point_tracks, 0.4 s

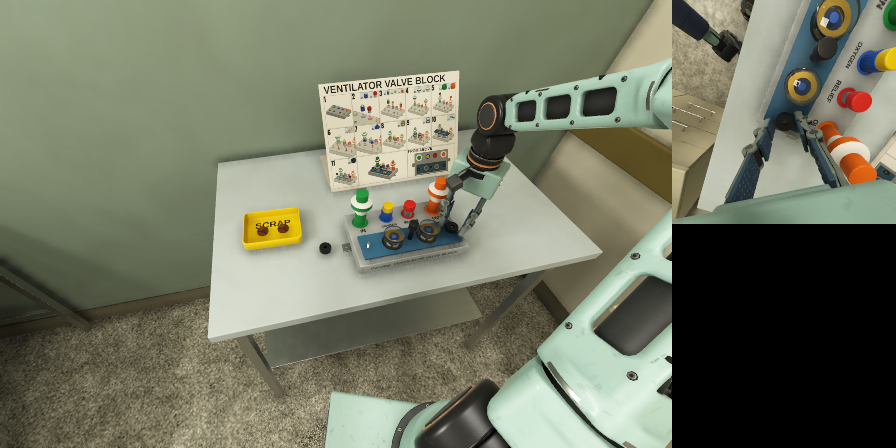R 290 -4 712, 0 66 75, -78 -47 41, 37. Base. Camera 610, 0 -66 -75
0: (470.9, 184.1, 0.622)
1: (464.9, 227.1, 0.700)
2: (442.6, 216.1, 0.724)
base: (0.000, 0.000, 0.000)

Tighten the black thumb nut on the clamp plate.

0: (470.7, 184.6, 0.622)
1: (465.2, 221.9, 0.712)
2: (441.6, 221.6, 0.713)
